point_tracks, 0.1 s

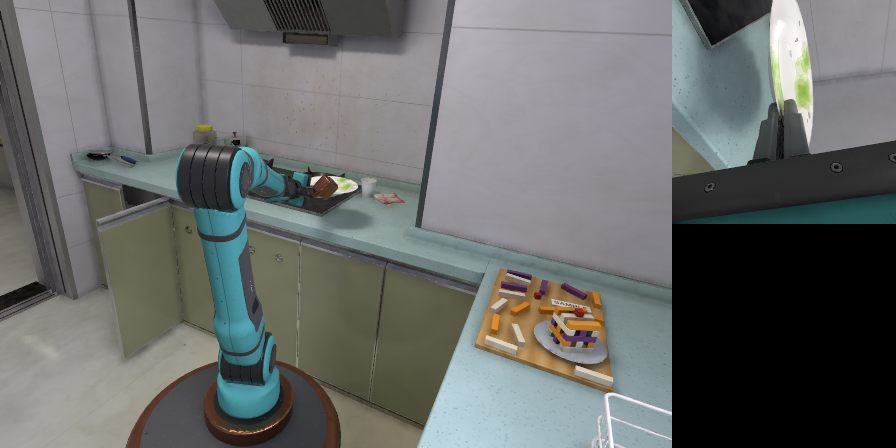R -73 -124 1516, 54 -4 84, 20 -96 -18, 3. Base. Camera 1030, 6 -92 -39
0: (294.7, 188.3, 1.416)
1: (314.6, 192.2, 1.518)
2: (315.8, 186.0, 1.514)
base: (0.000, 0.000, 0.000)

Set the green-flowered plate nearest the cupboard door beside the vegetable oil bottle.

0: (311.0, 199.0, 1.454)
1: (330.3, 201.6, 1.554)
2: (331.4, 196.5, 1.551)
